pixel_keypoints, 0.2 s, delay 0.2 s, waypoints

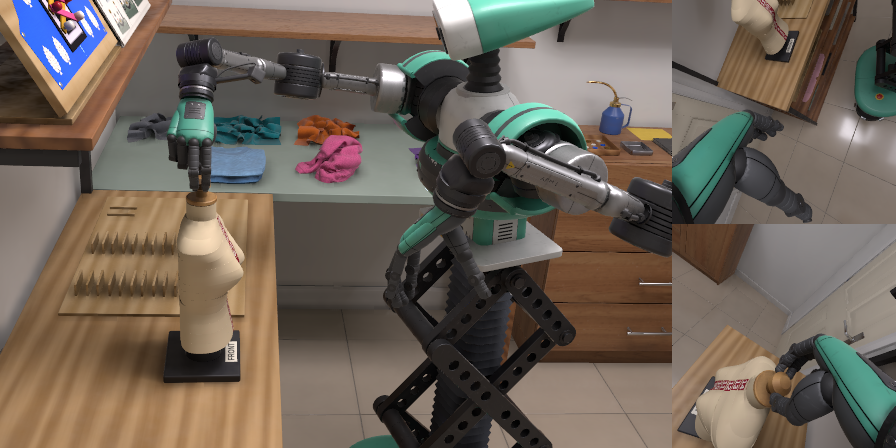R -233 -77 1452, -7 91 40, 5 40 -91, 24, tips 15 29 123, 24 68 125, 6 68 124, -10 40 61, -21 40 55. L 148 93 1150, 25 94 23, 82 -8 -57, 96, tips 15 12 123, 21 -106 124, 4 -106 125, -13 -107 122, -28 -104 102. Base. Camera 910, 6 -91 -41

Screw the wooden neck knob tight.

R366333500372430494359435507t502521493i499488497m500489497r500500497l500500498 L586477500644597500569602500 B500500500
